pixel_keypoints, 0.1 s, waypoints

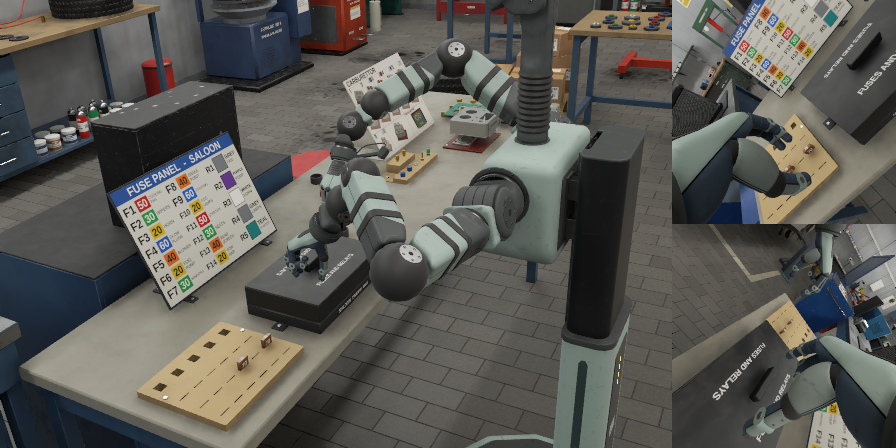R 8 -30 1717, 4 89 46, -48 42 -77, 61, tips 13 -11 103, 13 89 104, 6 36 62, -8 34 55. L -53 98 1473, 6 89 44, 87 18 -47, 41, tips 13 -12 104, 20 -66 105, 5 -66 105, -8 -34 56. Base. Camera 920, -6 -89 -44

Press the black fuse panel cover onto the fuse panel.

R519386504527449502513468505t501500500i501500500m500500499r500500500 L468492500487577499458566501t500500500i500500500m500500500r500500499 B500500500
